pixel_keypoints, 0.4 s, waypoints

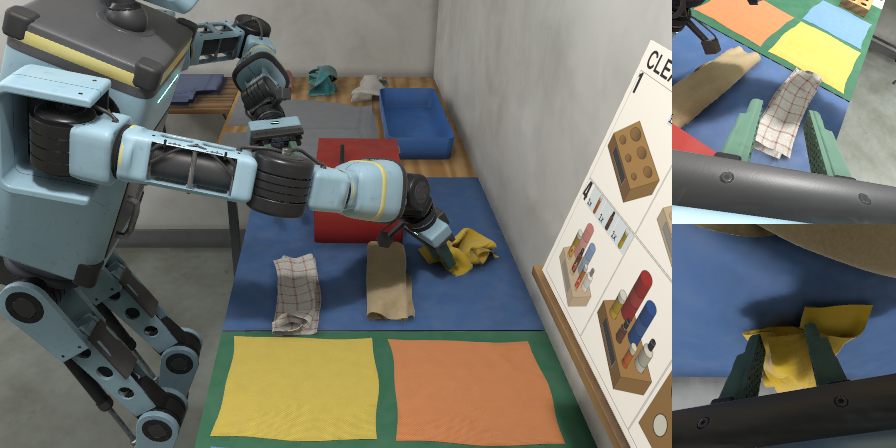R 224 71 1403, 44 64 63, -51 -40 76, 38. L -100 -115 1383, 31 81 -50, -93 16 -33, 40. Base. Camera 769, 0 -87 -48

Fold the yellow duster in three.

R585495499608553509602546489 B500500500
